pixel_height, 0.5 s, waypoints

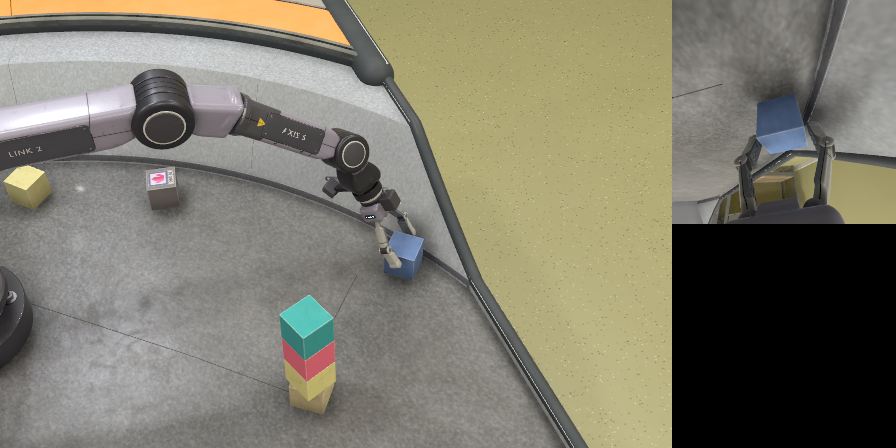R 88 1065 925, 45 87 -18, 37 0 93, 58. Camera 1113, -1 74 67, 100 1 0

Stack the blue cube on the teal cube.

R401246044500500499482
